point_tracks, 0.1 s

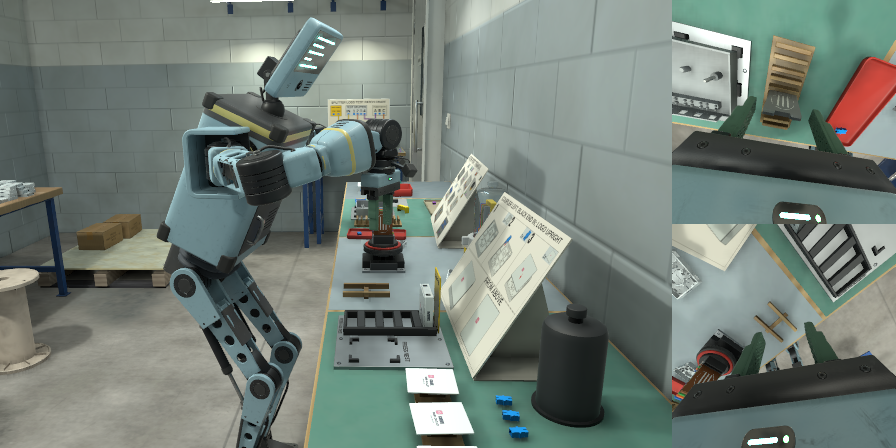R 107 -4 1253, 1 97 24, -54 21 -81, 56. L 170 -108 2035, 2 97 25, -6 25 -97, 74. Base. Camera 506, -1 -97 -24
0: (380.2, 171.3, 1.224)
1: (387.1, 218.1, 1.284)
2: (371.9, 224.7, 1.222)
10: (379.0, 164.3, 2.006)
11: (379.2, 197.7, 1.990)
12: (378.7, 192.9, 2.081)
base: (0.000, 0.000, 0.000)

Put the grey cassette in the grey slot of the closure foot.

10: (378.9, 169.0, 2.010)
11: (379.1, 202.3, 1.994)
12: (378.7, 197.3, 2.085)
